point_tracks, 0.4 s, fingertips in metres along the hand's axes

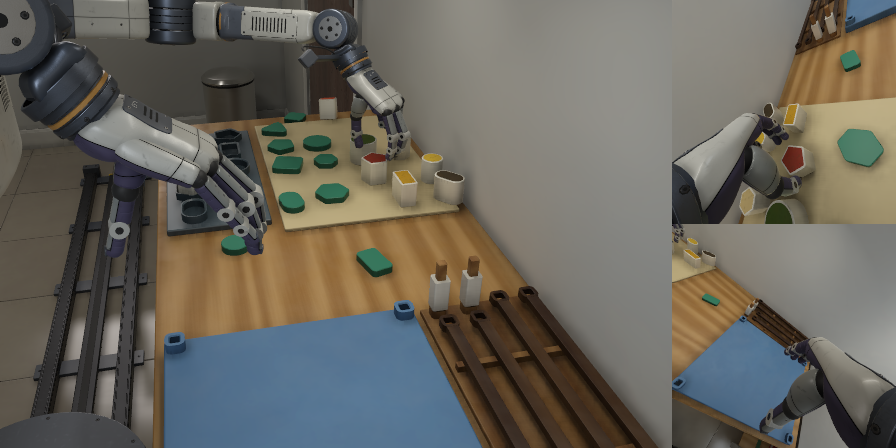R -134 11 588, 1 86 51, 98 -11 18, 96, tips 15 -12 123, 21 106 124, 4 106 125, -13 107 122, -28 104 102. L 73 -143 1229, 0 86 51, -79 -31 53, 58, tips 15 -10 124, 24 -84 126, 7 -83 125, -10 -40 66, -21 -39 59. Base. Camera 582, -1 -86 -51
0: (163.9, 106.4, 0.526)
1: (114.3, 243.3, 0.577)
2: (248.3, 227.9, 0.598)
3 thumb: (0.015, -0.012, 0.123)
4 index: (0.021, 0.106, 0.124)
5 middle: (0.004, 0.106, 0.125)
6 ring: (-0.013, 0.107, 0.122)
7 little: (-0.028, 0.104, 0.102)
10: (376.3, 82.6, 1.168)
11: (357.4, 140.3, 1.250)
12: (392.1, 151.0, 1.208)
13 thumb: (0.015, -0.010, 0.124)
14 index: (0.024, -0.084, 0.126)
15 middle: (0.007, -0.083, 0.125)
16 ring: (-0.010, -0.040, 0.066)
17 little: (-0.021, -0.039, 0.059)
base: (0.000, 0.000, 0.000)

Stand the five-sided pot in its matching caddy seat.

0: (164.1, 106.4, 0.526)
1: (114.4, 243.3, 0.577)
2: (248.4, 227.9, 0.598)
10: (375.8, 95.8, 1.179)
11: (359.7, 152.9, 1.258)
12: (389.8, 162.3, 1.222)
13 thumb: (0.015, -0.015, 0.124)
14 index: (0.024, -0.079, 0.126)
15 middle: (0.007, -0.078, 0.125)
16 ring: (-0.010, -0.041, 0.066)
